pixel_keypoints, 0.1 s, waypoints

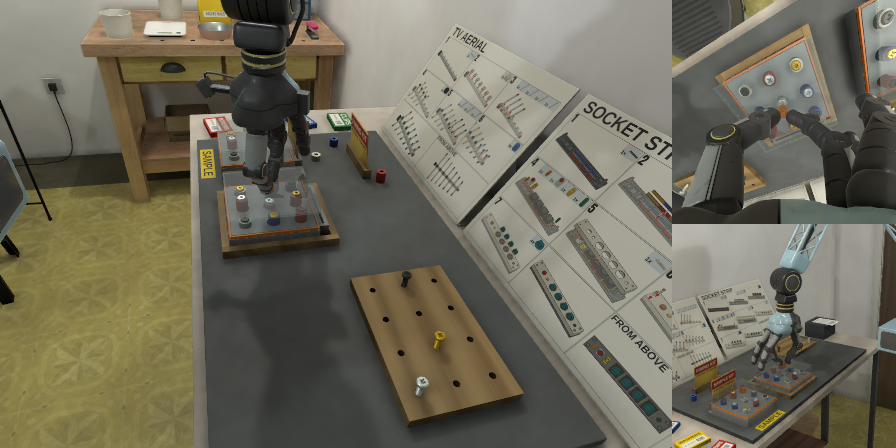R -110 -82 694, -7 75 66, 24 -63 74, 6, tips 0 -17 175, 30 100 173, 0 13 177, -30 101 173. Camera 483, 7 -79 -61

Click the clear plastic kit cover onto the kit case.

R430322499431429502435418497t500501499i500500500m500499499r500499501
